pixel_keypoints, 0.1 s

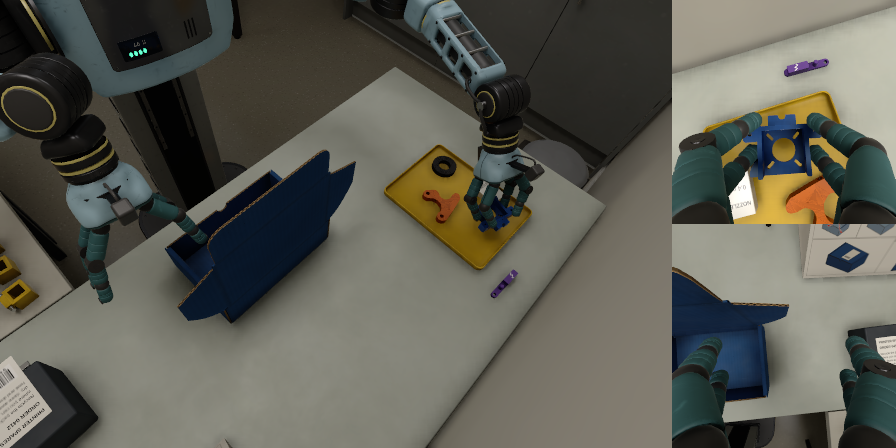R -245 43 546, 18 76 62, -74 52 -42, 112, tips 19 -66 131, 19 66 131, -19 66 131, -19 -66 131. L 312 -24 807, 18 83 53, -89 36 -27, 41, tips 19 29 131, 19 -28 131, -19 -33 132, -19 33 132. Base. Camera 739, 6 -51 -86

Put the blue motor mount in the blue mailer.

R265434500t500500500i500500500m500500500r500500500 L661394498646488497672471499t500500500i500499500m500512498r500488498 B500500500
